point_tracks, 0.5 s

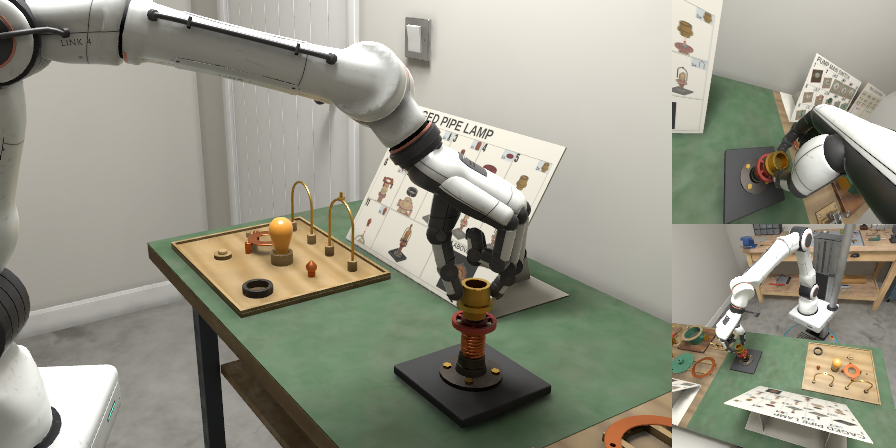R 179 78 948, 1 94 35, 99 3 -12, 16, tips 15 41 177, 27 93 178, 9 63 99, -14 59 89, -30 58 80. Camera 554, -1 -94 -35
0: (480.4, 194.8, 0.906)
1: (461.0, 283.3, 0.950)
2: (489.4, 284.4, 0.946)
3: (0.015, 0.041, 0.177)
4: (0.027, 0.093, 0.178)
5: (0.009, 0.063, 0.099)
6: (-0.014, 0.059, 0.089)
7: (-0.030, 0.058, 0.080)

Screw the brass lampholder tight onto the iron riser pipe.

0: (480.5, 193.6, 0.906)
1: (457.9, 282.0, 0.951)
2: (492.6, 283.5, 0.946)
3: (0.017, 0.036, 0.177)
4: (0.024, 0.098, 0.178)
5: (0.009, 0.063, 0.098)
6: (-0.014, 0.059, 0.088)
7: (-0.030, 0.058, 0.079)
